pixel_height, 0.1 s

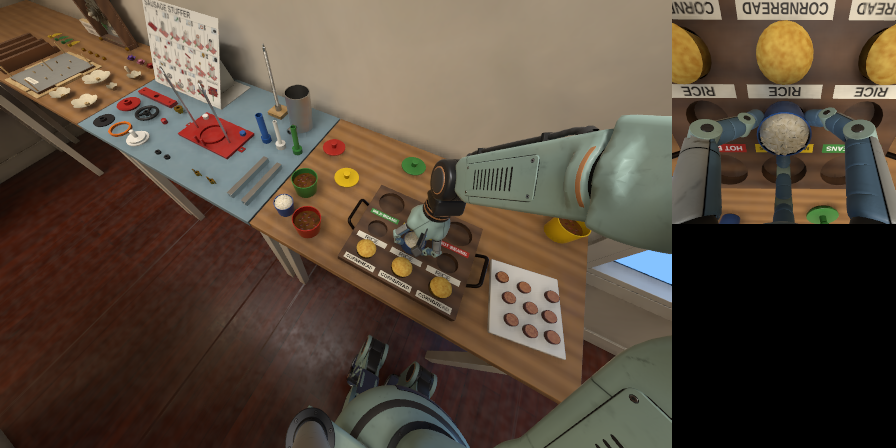R 214 558 254, 0 100 -1, -50 1 87, 53, tips 0 -34 146, 30 17 146, -31 17 146. Base. Camera 613, 0 88 48, 100 0 0

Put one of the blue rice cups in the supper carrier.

R413240053500500500486t500508498i491494497m509494497 B500500500
